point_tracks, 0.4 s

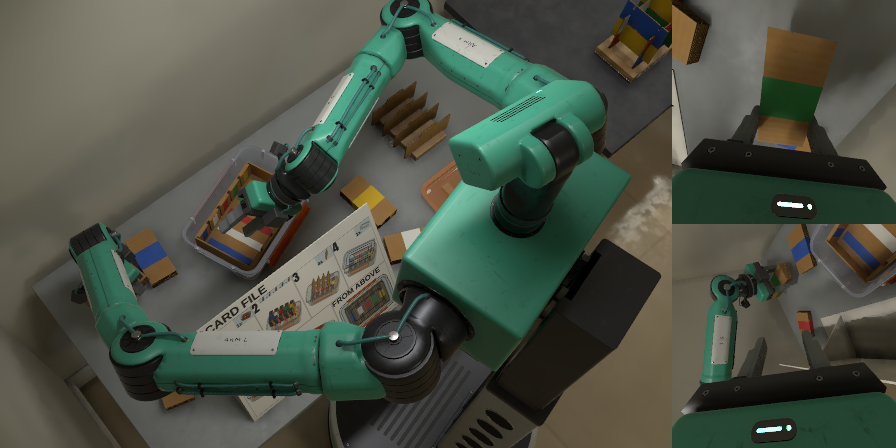R -186 7 1551, -69 51 52, 65 11 75, 50. L -445 120 1767, 9 37 92, -77 -57 30, 61. Base. Camera 1749, 3 -41 -91
0: (277.9, 193.6, 1.489)
1: (222.2, 224.8, 1.525)
2: (249.9, 229.0, 1.578)
10: (108.4, 260.6, 1.656)
11: (114.4, 268.0, 1.779)
12: (140.5, 290.3, 1.755)
base: (0.000, 0.000, 0.000)

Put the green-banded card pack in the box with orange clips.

0: (241.7, 211.8, 1.532)
1: (188.2, 241.7, 1.567)
2: (216.2, 245.3, 1.620)
10: (109.5, 255.5, 1.630)
11: (124.3, 265.8, 1.752)
12: (151.4, 277.0, 1.727)
